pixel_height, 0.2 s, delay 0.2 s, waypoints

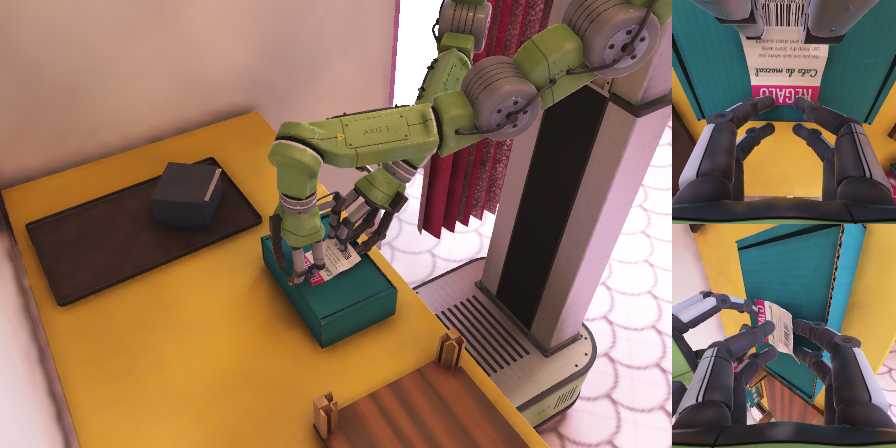R 15 822 811, -57 74 -35, 64 67 37, 18, tips 18 -17 146, 18 17 146, -18 20 147, -18 -16 146. L -70 836 758, -6 100 -3, 50 0 -87, 20, tips 18 18 147, 18 -18 147, -18 -18 146, -18 19 147. Base. Camera 922, 0 69 72, 100 0 0

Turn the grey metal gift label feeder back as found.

R354235103501500498501t500499500i500500500m500498500r500499500 L297270077500500501505t499502501i500497501m500501501r500500500 B500500500
